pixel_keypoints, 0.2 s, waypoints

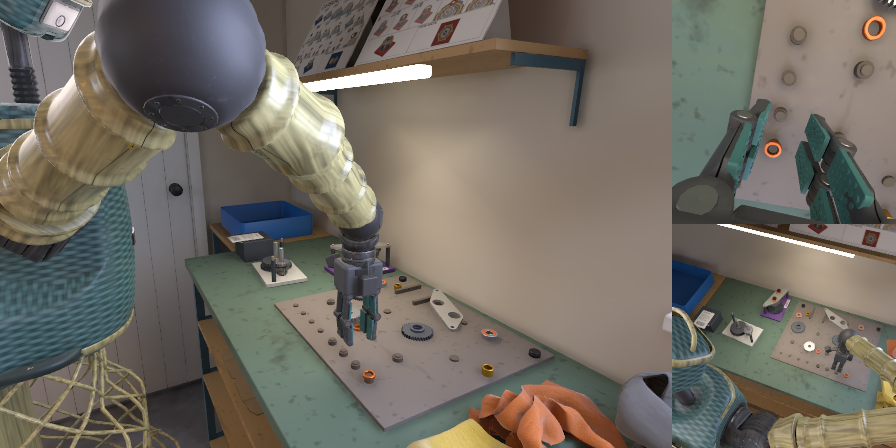R 41 208 804, -1 96 28, 91 -11 39, 37. Base. Camera 499, 0 -97 -26

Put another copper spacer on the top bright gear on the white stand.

R530586459516678458542668459
